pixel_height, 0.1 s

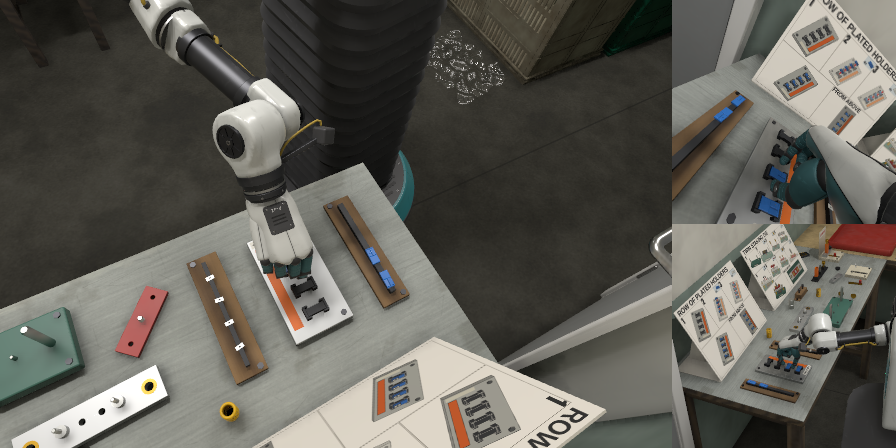R -18 648 279, 2 100 -5, 42 -6 -90, 12, tips 15 28 125, 15 66 126, 6 43 71, -10 41 64, -21 39 59. Base. Camera 684, 7 88 47, 100 -8 0

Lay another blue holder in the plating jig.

R305257048500523500499t500500500i500500500m500500501r500500501l500500500
